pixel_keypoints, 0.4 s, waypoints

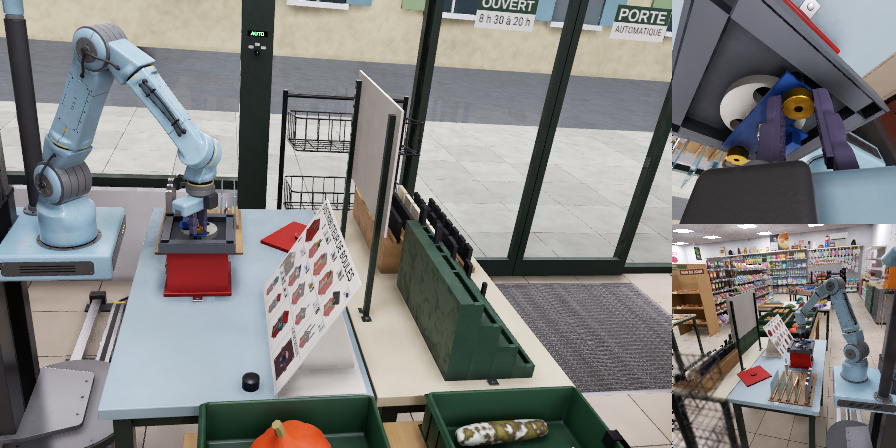R -336 4 1456, -8 91 42, -49 33 -81, 22. Base. Camera 1625, 9 -90 -42

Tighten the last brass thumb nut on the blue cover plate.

R366436496371503485362503506 B500500500
